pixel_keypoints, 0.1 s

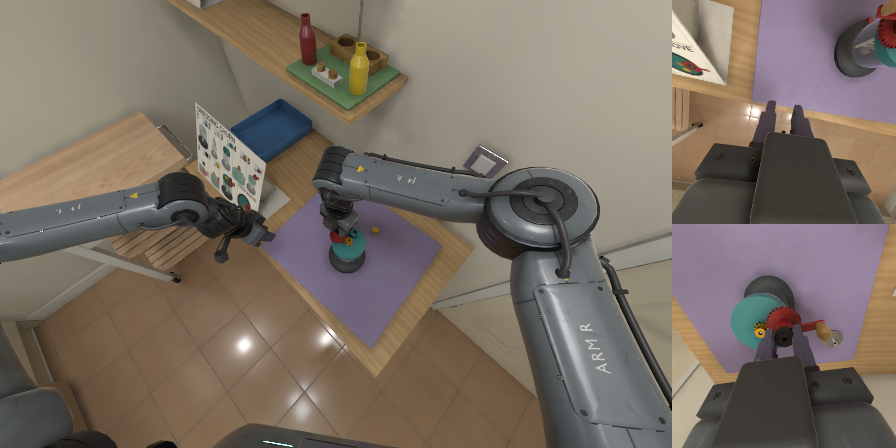R 8 16 678, 0 43 90, -78 -57 27, 25. L -207 29 669, 21 20 96, 75 59 -29, 24. Base. Camera 1682, 0 -43 -90

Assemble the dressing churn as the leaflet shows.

R502477500504514498499499501 L406501500 B500500500
